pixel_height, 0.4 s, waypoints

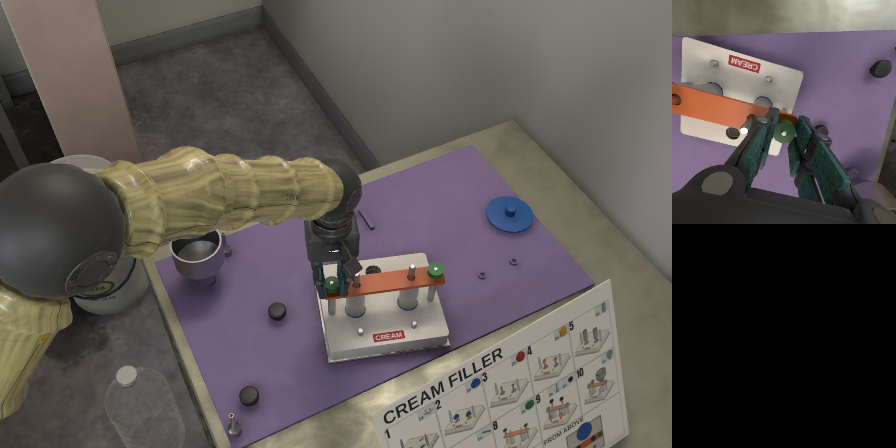R -6 987 693, 0 100 0, -99 0 -14, 24. Base. Camera 1132, 0 77 64, 100 0 0

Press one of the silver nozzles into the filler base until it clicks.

R331278146500501500511 B500500501
